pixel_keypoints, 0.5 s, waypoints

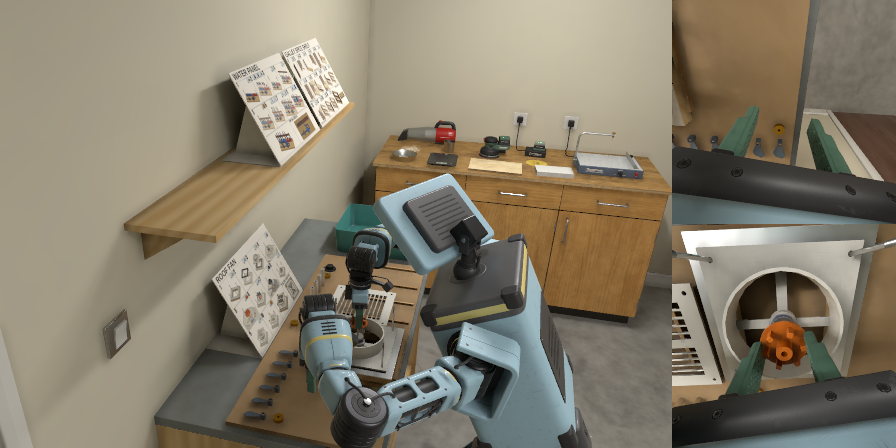R 71 292 1758, -2 91 41, -6 41 -91, 46. L -46 391 1445, -3 91 41, -40 37 -84, 58. Base. Camera 1141, 2 -91 -42

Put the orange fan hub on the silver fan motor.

R523593502522636499522651505 L481671500
